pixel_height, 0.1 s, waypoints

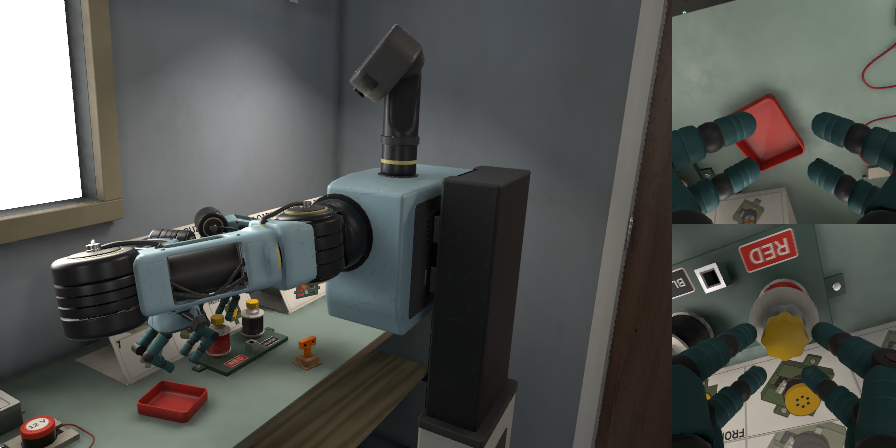R -270 520 1159, 0 100 0, -76 0 -65, 38, tips 18 -27 131, 19 27 131, -19 21 130, -19 -22 130. L -270 490 869, 0 100 0, -71 0 -70, 32, tips 19 24 109, 19 -24 109, -19 -24 110, -19 24 109. Base. Camera 622, 1 24 97, 100 -3 0

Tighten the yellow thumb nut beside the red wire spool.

R211316102500469500498i500499500m500505502r500497501 L177366132500500500499t500500500i500499499m500500500r500500500 B500501500
